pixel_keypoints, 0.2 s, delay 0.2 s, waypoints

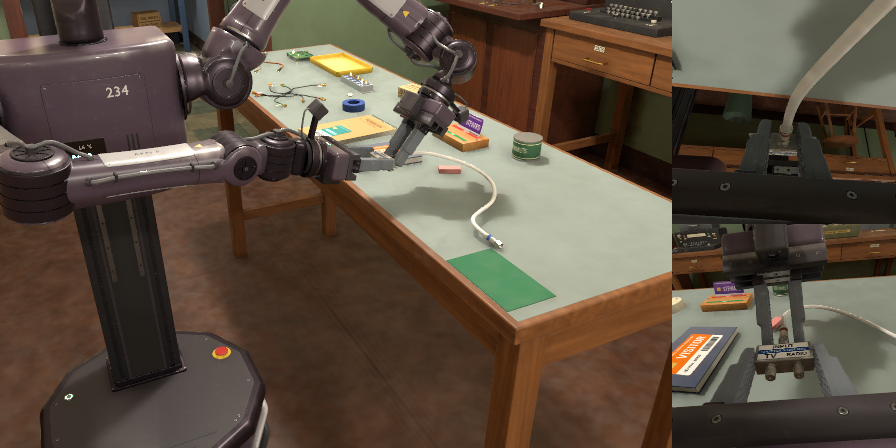R 74 -120 1141, 86 -4 52, 49 40 -78, 54. L 109 -125 1161, -55 83 5, 49 37 -79, 23. Camera 1312, -2 -88 -47

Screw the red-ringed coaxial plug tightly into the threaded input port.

R482399499530392496549409503 L606333475563410504552386494
